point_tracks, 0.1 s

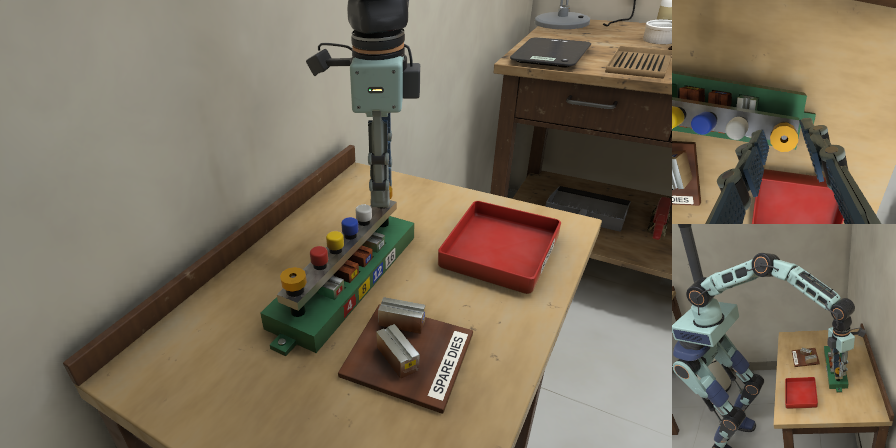R 64 -57 736, 7 83 55, 14 -56 82, 40. Base. Camera 465, -7 -83 -56
0: (378.4, 100.4, 0.669)
1: (378.7, 193.1, 0.711)
2: (381.8, 172.0, 0.760)
base: (0.000, 0.000, 0.000)

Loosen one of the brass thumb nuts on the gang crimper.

0: (378.8, 101.0, 0.669)
1: (368.3, 191.9, 0.717)
2: (392.4, 173.7, 0.754)
